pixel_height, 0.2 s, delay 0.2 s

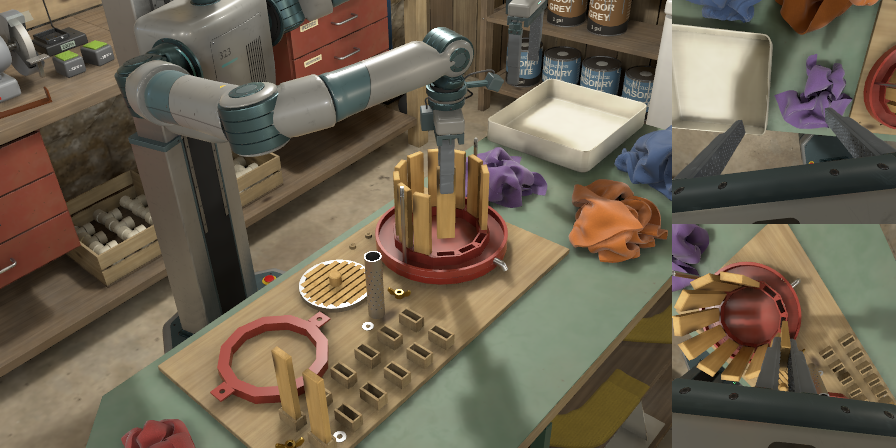R 142 746 1150, 0 100 0, -1 0 -100, 11. L 369 710 1563, 0 100 0, -51 0 -86, 128. Base. Camera 967, -5 58 81, 100 9 0

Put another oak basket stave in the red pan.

R445183219501499500489 L523066257
